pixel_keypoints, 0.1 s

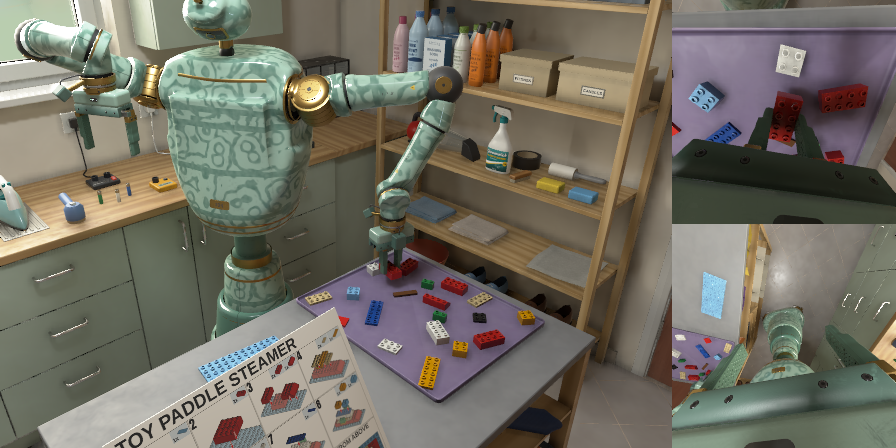R -483 -168 1207, 1 89 46, -94 -15 31, 110. L 145 115 1497, 1 89 45, 89 -22 41, 31. Base. Camera 838, -1 -89 -45

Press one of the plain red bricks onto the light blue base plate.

R265300499 L539510474543567476532575474 B500500500
